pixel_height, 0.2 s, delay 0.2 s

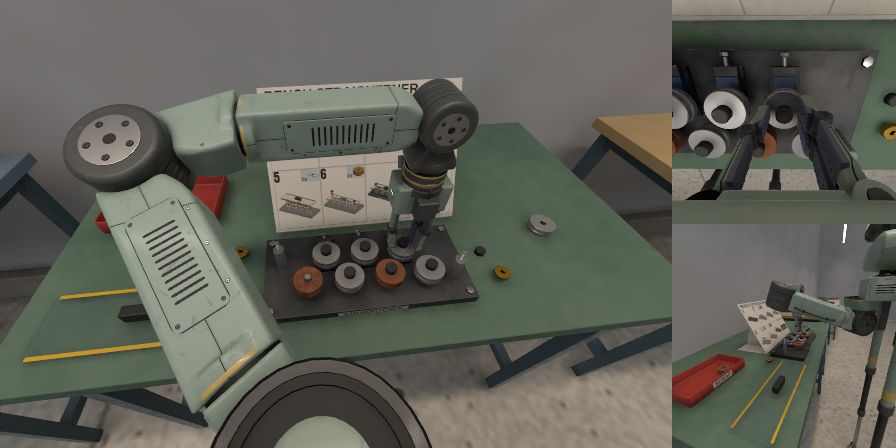R 131 417 333, 0 100 0, 99 0 11, 34. Base. Head -7 49. Camera 495, 0 75 66, 100 0 0

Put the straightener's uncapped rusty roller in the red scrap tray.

R404231095500500500499 B500500500
